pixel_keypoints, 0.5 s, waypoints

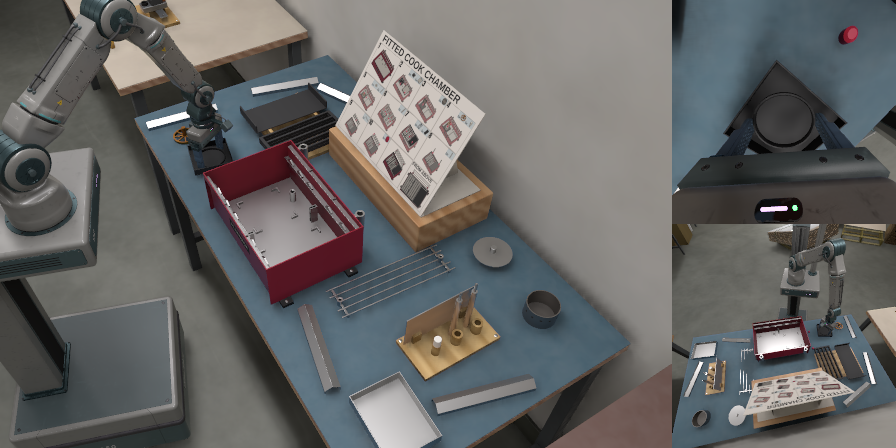R -373 -205 1858, 1 68 73, -45 66 -61, 87. Base. Camera 1252, 0 -68 -74

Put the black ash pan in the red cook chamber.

R372319443388356445370386446
